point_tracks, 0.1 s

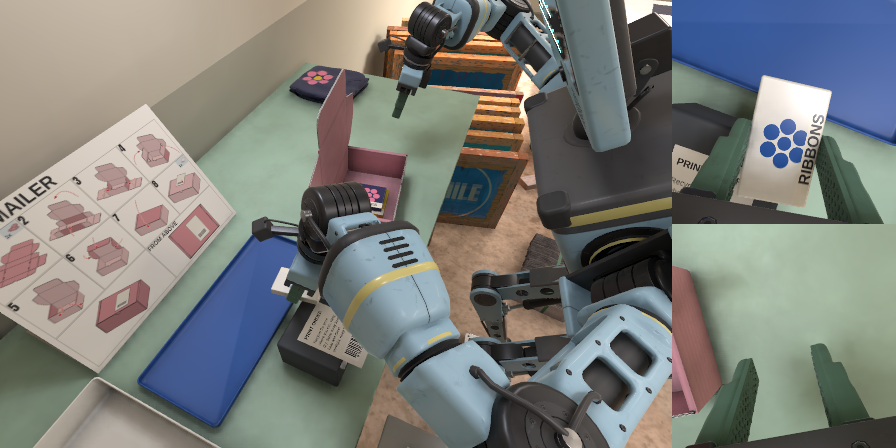R 163 -302 928, -19 61 77, 26 -73 64, 40. L -63 101 615, -30 57 77, 28 -72 64, 48. Base. Camera 641, -2 -66 -75
0: (413.9, 62.9, 0.836)
1: (395.7, 113.1, 0.909)
2: (399.1, 101.1, 0.948)
10: (316.7, 245.4, 0.523)
11: (305.2, 265.6, 0.637)
12: (291.6, 298.3, 0.594)
base: (0.000, 0.000, 0.000)

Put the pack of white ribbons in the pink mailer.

0: (413.9, 62.8, 0.836)
1: (395.7, 113.0, 0.909)
2: (399.1, 101.0, 0.947)
10: (351.0, 221.6, 0.542)
11: (334.1, 246.3, 0.654)
12: (324.0, 274.7, 0.614)
